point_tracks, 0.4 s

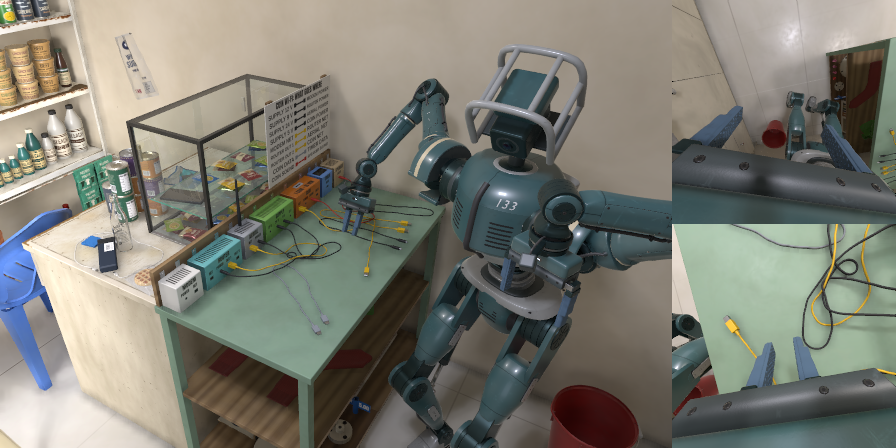R 45 20 1719, -25 95 19, -83 -31 46, 27. L 359 141 964, -2 85 53, -58 -44 69, 110. Base. Camera 1800, 2 -85 -53
0: (358.3, 193.8, 1.696)
1: (355.0, 231.4, 1.708)
2: (342.9, 226.9, 1.729)
10: (546.5, 245.9, 0.900)
11: (503.2, 281.5, 1.008)
12: (562.5, 320.2, 0.919)
base: (0.000, 0.000, 0.000)

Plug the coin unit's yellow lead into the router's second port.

0: (369.6, 207.5, 1.651)
1: (373.5, 245.9, 1.663)
2: (358.8, 244.3, 1.670)
10: (546.4, 245.9, 0.900)
11: (503.1, 281.6, 1.008)
12: (562.4, 320.2, 0.919)
